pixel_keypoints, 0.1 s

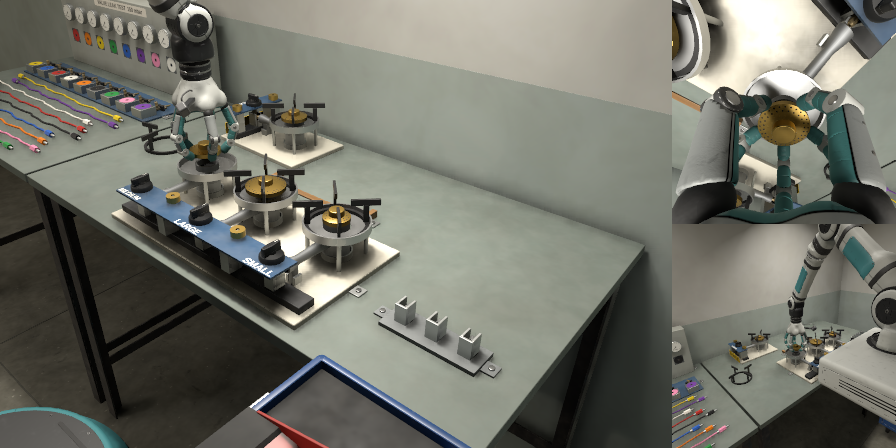R -270 -157 1211, 0 86 51, -51 -44 74, 58, tips 0 -37 146, 35 -12 146, 22 30 146, -22 30 146, -35 -12 146. Base. Camera 589, 0 -86 -51

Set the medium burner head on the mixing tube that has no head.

R362303502375396506364379497t500511496i485505494m491488495r509486494l516504494 B500500500
